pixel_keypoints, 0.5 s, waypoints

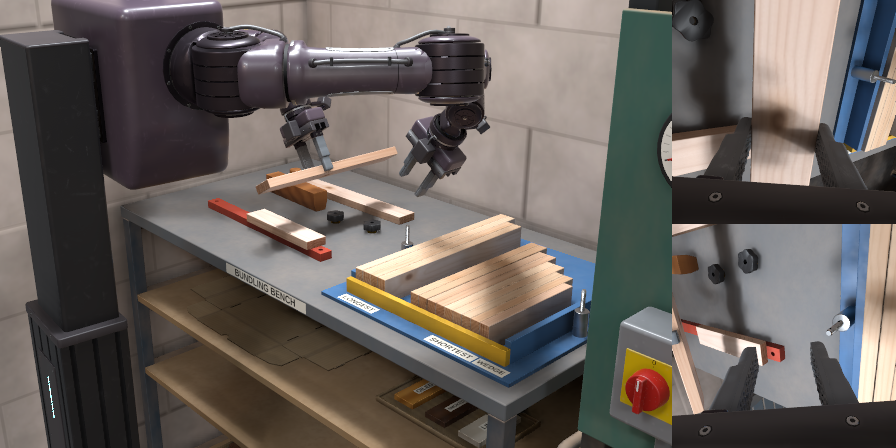R 150 -84 1631, -37 61 70, 54 76 -37, 43. L -35 -117 1805, 35 93 -6, 56 -27 -79, 49. Base. Camera 685, -1 -93 -36

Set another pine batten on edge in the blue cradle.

R589368512549400513565440517 L492358453525421444511443440 B500500500
